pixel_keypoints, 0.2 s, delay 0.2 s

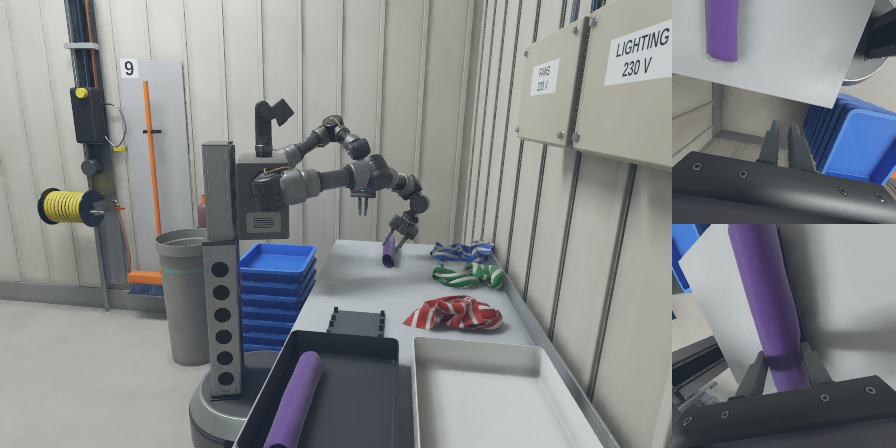R 219 90 1728, -52 81 29, 84 54 1, 44. L 120 -50 1916, -2 97 25, -99 -5 14, 13. Base. Camera 558, 1 -97 -25

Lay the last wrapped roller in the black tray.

R568482493546515493558524493 L526442500522482500529482500 B500500500
